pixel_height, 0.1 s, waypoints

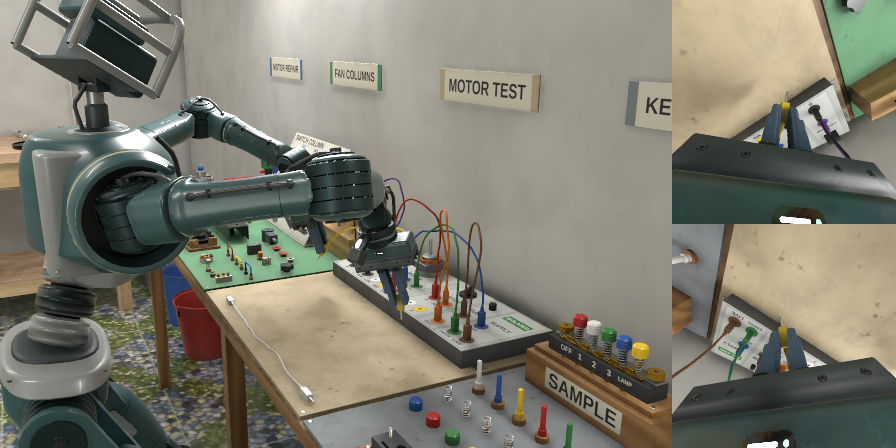R 111 465 1185, 29 95 10, -91 24 33, 11. L -38 464 1511, 26 95 15, 37 -24 90, 11. Base. Camera 572, 0 26 96, 100 1 0

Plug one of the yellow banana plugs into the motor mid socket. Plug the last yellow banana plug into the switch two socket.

R401292106523513495489 L332248106487487479489 B500500500
